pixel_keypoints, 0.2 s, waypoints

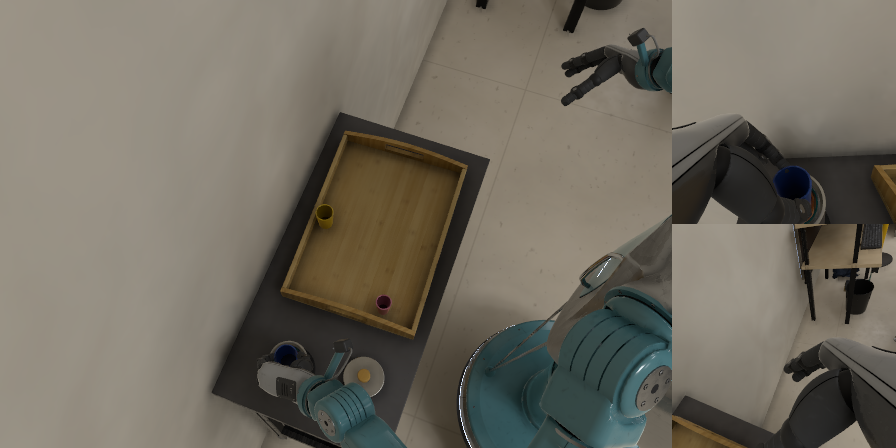R 407 -247 1190, -76 33 57, 27 -63 73, 96, tips 15 -12 123, 21 106 124, 4 106 125. L -88 233 1187, 2 -15 99, 100 -3 -3, 22, tips 15 -21 124, 15 -71 126, 6 -45 64. Base. Camera 1284, -4 -40 -92

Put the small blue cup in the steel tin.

L443739509458700508442700508t501489498i501511498m500500500 B500500500
